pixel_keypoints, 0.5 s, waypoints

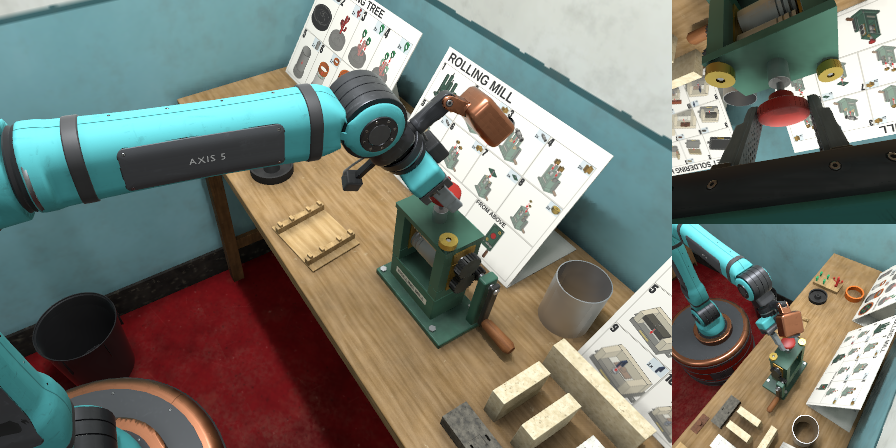R 165 -49 776, 58 37 72, -35 -68 64, 48. Camera 800, 0 -68 -73

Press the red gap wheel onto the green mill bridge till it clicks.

R568403511614476515597440506
